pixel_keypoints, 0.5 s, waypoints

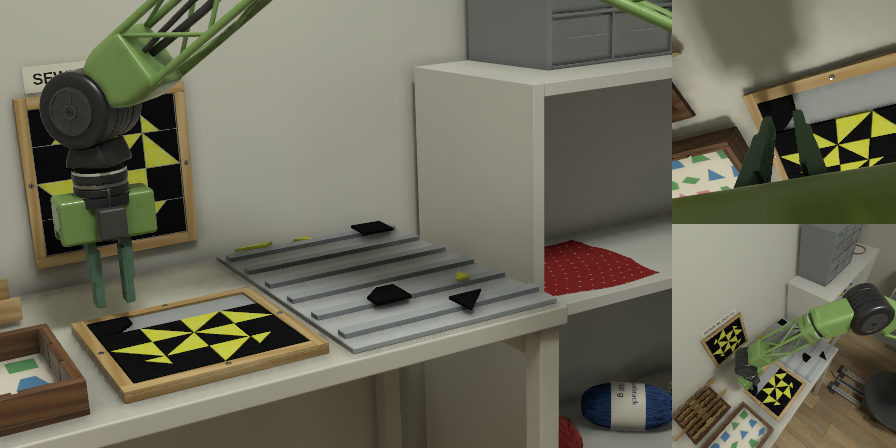R -266 97 1217, 5 96 27, 90 -16 41, 24. Base. Camera 442, -5 -96 -27

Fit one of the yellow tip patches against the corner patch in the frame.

R430450533419593536454587528 B500500500
